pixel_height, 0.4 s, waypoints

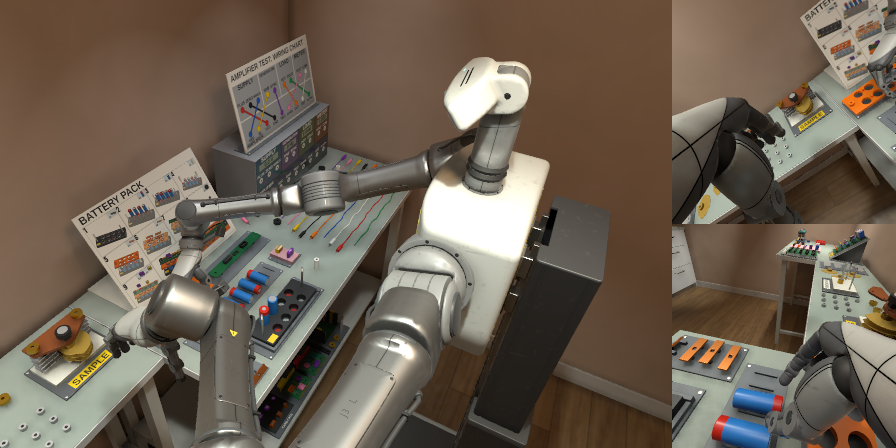R -290 956 847, 39 88 -26, -53 -2 -85, 19, tips 14 26 134, 17 76 135, 7 47 80, -11 43 71. L -275 721 521, 0 100 0, 89 0 -46, 104, tips 9 10 133, 25 -112 135, 7 -113 135, -11 -113 131. Base. Camera 1013, 3 62 79, 100 -5 0

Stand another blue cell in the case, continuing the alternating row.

R199309046504497505499t500500500i500500500m500500499r500500500 L155355292500500500500 B500500500
